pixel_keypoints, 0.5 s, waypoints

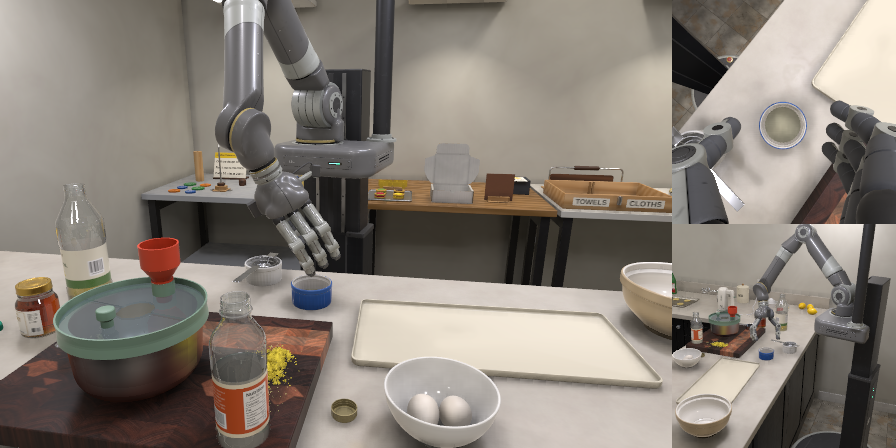R -58 50 964, 41 80 43, 41 26 -87, 110, tips 0 -68 176, 30 65 178, 0 66 178, -30 65 178. Base. Camera 445, 0 -96 -28

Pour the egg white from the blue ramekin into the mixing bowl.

R446479506461533508484564503t500500500i500500500m500500500r500500500 B500500500
